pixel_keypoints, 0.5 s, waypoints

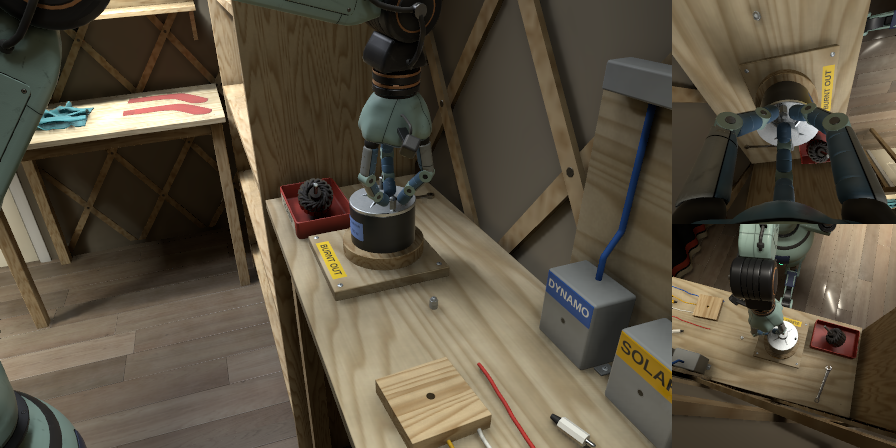R 80 -45 708, 3 82 57, -91 -21 35, 14, tips 0 -16 147, 13 7 147, -13 7 147. Base. Camera 442, -6 -87 -48

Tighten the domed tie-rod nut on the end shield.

R558343507566458519543462494t500501500i500500500m500500500
